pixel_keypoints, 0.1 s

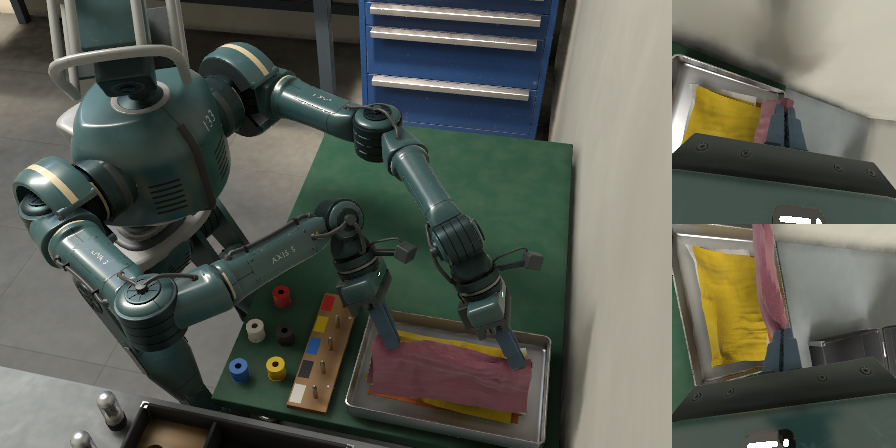R 86 179 1127, 40 89 21, -23 32 -92, 2. L 272 204 1088, 46 87 19, -24 33 -91, 3. Base. Camera 1076, -6 -71 -70

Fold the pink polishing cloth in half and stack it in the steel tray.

R524569499555666497553674501 L645601500678706501678697497 B500500500
